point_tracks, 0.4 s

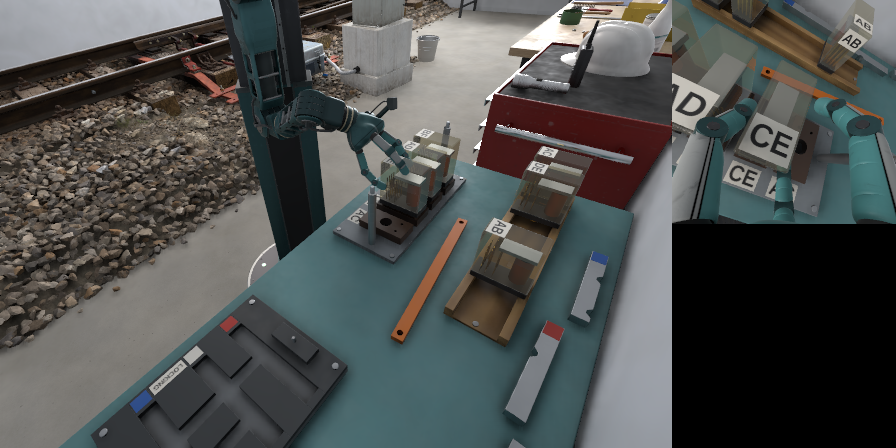R 145 -130 802, 67 73 9, -60 62 -50, 77, tips 0 -42 160, 40 23 158, -45 26 157. Base. Camera 589, -6 -74 -66
0: (362.2, 130.1, 0.791)
1: (406.0, 157.8, 0.827)
2: (384.9, 179.8, 0.778)
3: (0.000, -0.042, 0.160)
4: (0.040, 0.023, 0.158)
5: (-0.045, 0.026, 0.157)
base: (0.000, 0.000, 0.000)

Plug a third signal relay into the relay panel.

0: (361.8, 130.8, 0.792)
1: (406.4, 157.4, 0.831)
2: (383.0, 181.8, 0.777)
3: (0.000, -0.041, 0.160)
4: (0.047, 0.026, 0.157)
5: (-0.050, 0.028, 0.157)
